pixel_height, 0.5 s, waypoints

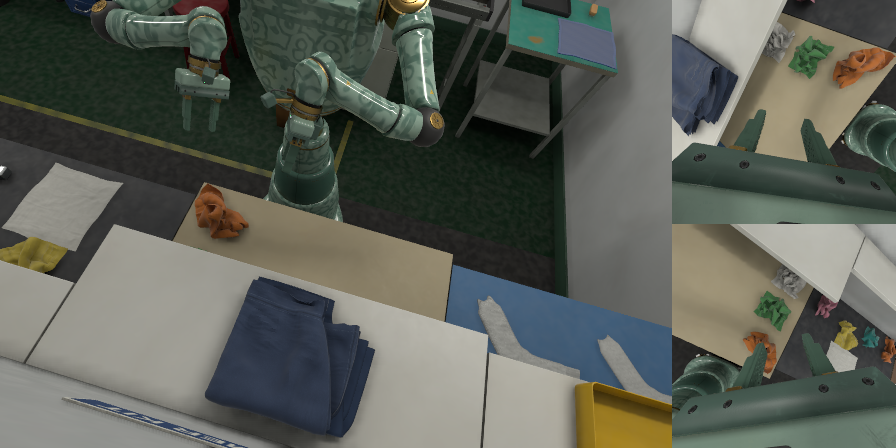R -258 719 621, -16 82 -56, -83 -42 -38, 50. L -42 724 533, -28 85 -46, -7 46 89, 50. Base. Camera 1198, 9 89 46, 99 -10 0

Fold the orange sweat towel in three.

R182109482539544471500 L272157478543510479500
